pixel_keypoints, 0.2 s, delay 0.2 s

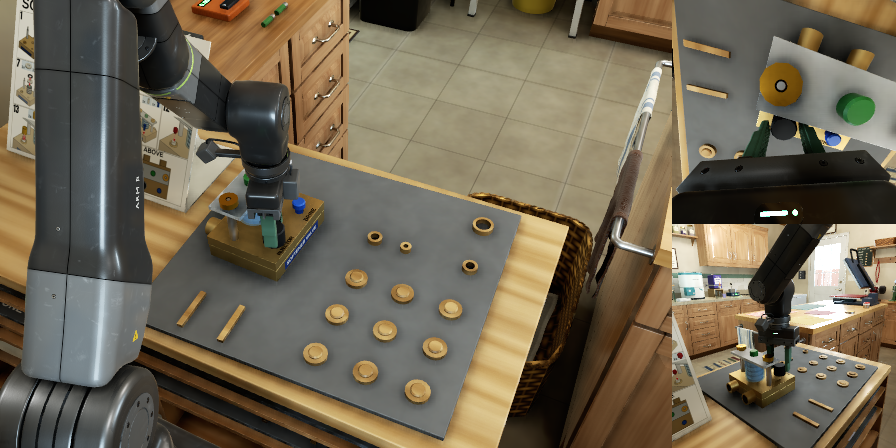R -99 7 1071, 1 71 71, 8 -70 71, 41. Base. Camera 1677, -1 -71 -71

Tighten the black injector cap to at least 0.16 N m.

R431418500441525501433486500
